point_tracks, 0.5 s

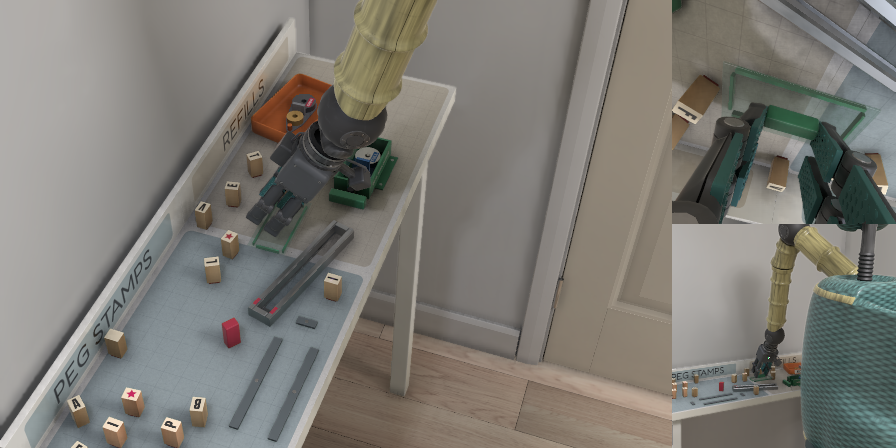R -88 -23 1441, -47 49 73, -33 67 -66, 38. Camera 1068, 0 -70 -71
0: (311.0, 160.8, 1.353)
1: (279.9, 193.0, 1.460)
2: (264.8, 220.0, 1.422)

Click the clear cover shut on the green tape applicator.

0: (355.6, 108.5, 1.369)
1: (313.6, 151.0, 1.461)
2: (308.7, 159.6, 1.448)
